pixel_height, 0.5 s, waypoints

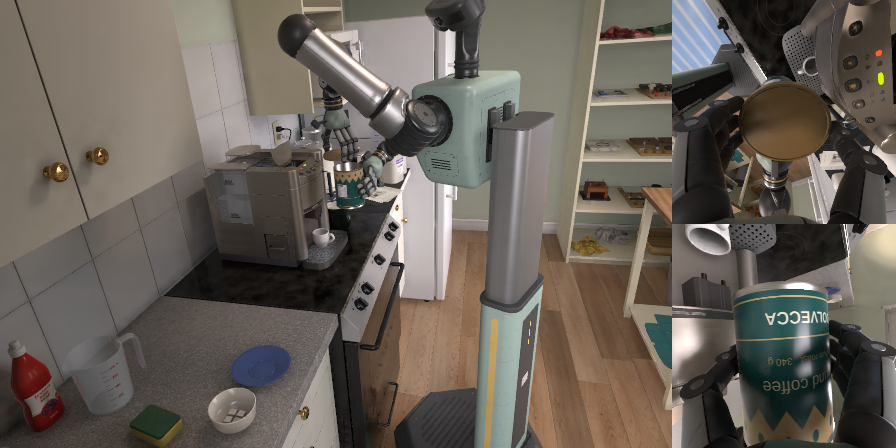R 6 528 1484, -68 41 -61, 66 0 -75, 92, tips 0 -56 145, 23 53 147, 0 54 147, -23 52 147. L -26 400 1471, 2 100 3, -63 -1 77, 101, tips 0 61 146, 23 -52 147, 0 -58 147, -23 -54 147. Base. Camera 790, -3 41 91, 100 9 0

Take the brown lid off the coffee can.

R350186262500500500485t500536496i500479500m500479500r500478499 L326151399504426494485t500464498i500517500m500523500r500519500 B500500500
